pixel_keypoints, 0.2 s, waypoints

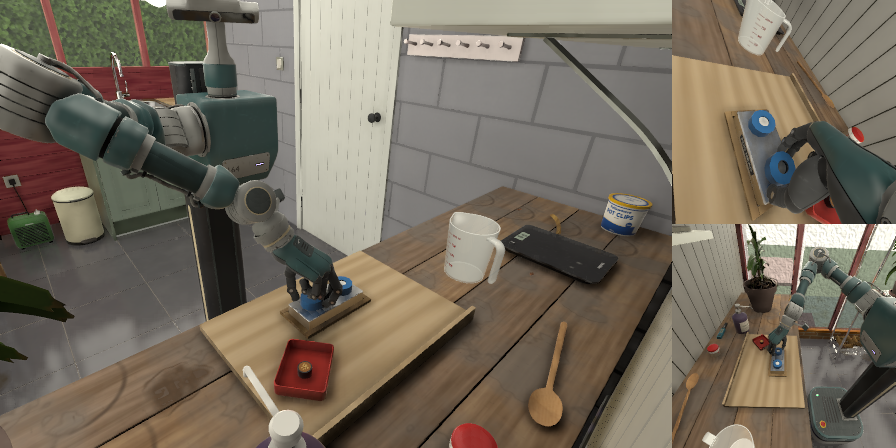R -48 142 705, -5 89 46, 99 10 -9, 45, tips 15 17 124, 24 77 126, 7 77 125, -10 40 66, -21 39 59. Base. Camera 507, 3 -89 -45

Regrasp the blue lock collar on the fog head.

R475528498460605497490610500t500504500i500499500m500501500r500500500l500500500 B500500500
